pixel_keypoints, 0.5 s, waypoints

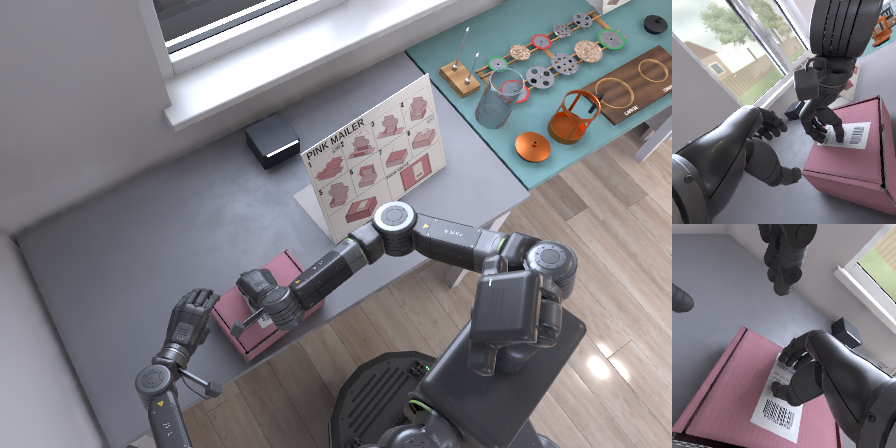R -204 181 1393, -13 41 90, -56 -78 28, 33, tips 14 24 124, 21 71 126, 4 72 125, -13 72 122, -28 74 109. L -279 200 1272, 10 -8 99, -25 96 10, 62, tips 15 -8 125, 21 -85 125, 4 -85 126, -13 -86 122, -27 -88 109. Base. Camera 1428, 5 -44 -89

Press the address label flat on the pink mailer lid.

R430571502436611501423581503t501499500i500500500m500499500r500500500l500500500 L355655501369662501378605501t500500500i500500500m500500500r500500500 B500500500
